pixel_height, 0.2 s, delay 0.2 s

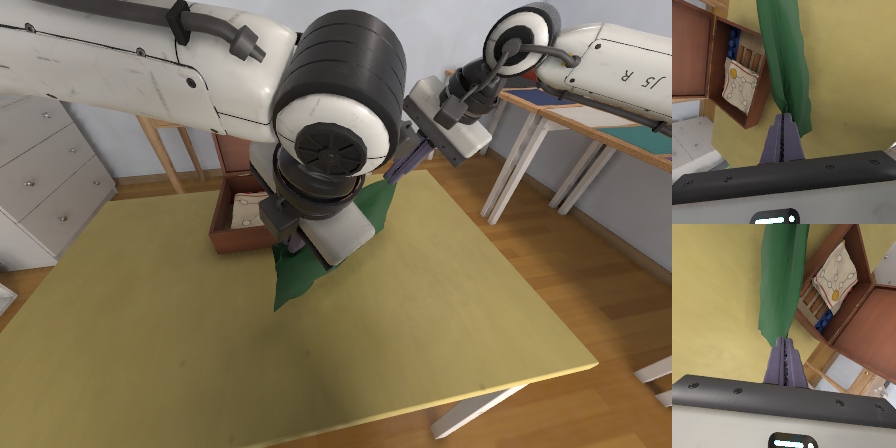R 112 260 431, -35 87 35, -61 -50 61, 3. L -61 264 257, -25 86 45, 61 50 -61, 3. Base. Head 0 42. Camera 432, 0 67 74, 100 0 0

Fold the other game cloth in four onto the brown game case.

R388178161501499500499 L291247144498499499497 B500500500
